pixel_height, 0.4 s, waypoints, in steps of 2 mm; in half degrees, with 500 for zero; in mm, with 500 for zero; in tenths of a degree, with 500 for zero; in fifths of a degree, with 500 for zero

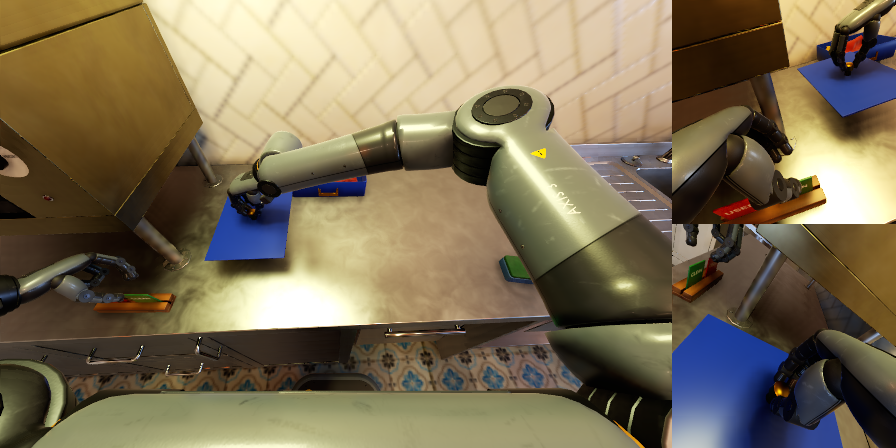R -229 452 404, -9 100 2, -97 -9 22, 14, tips 15 31 123, 25 63 125, 6 60 124, -13 56 121. L -455 454 194, 42 91 3, 6 0 -100, 30, tips 17 -23 124, 26 -70 124, 6 -70 124, -13 -40 67. Base. Head 0 52. Camera 1466, 0 78 62, 100 0 0

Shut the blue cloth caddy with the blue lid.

R263196518500534500486t507530488i498480493m500491496r500499500 L121284506t500500500i500500500r500500500 B500500500
